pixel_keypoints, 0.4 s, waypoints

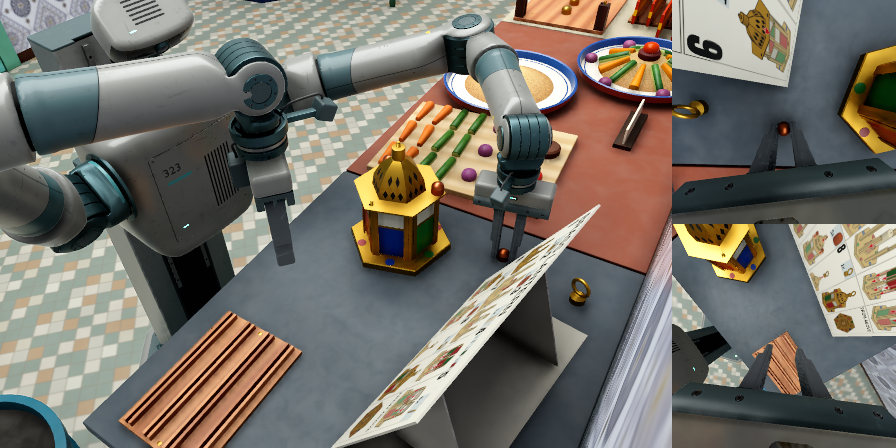R -76 28 804, 8 74 67, 23 64 -73, 42. L 319 53 1076, 7 74 67, -91 -23 35, 22. Base. Camera 794, -8 -74 -67

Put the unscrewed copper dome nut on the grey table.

R432428500442507500449550500 L675465497653532499680543495 B500500500
